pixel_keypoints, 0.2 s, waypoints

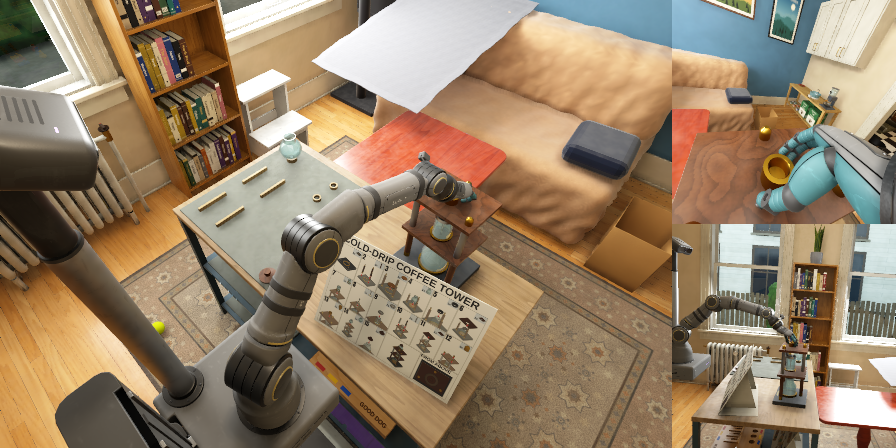R 306 -71 1037, 1 21 98, 100 -1 0, 50, tips 13 8 105, 18 71 106, 4 70 105. Base. Camera 1063, -1 -66 -75

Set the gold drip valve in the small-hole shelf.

R629437501596459501632458501t499490500i500510500m499521499 B500500500
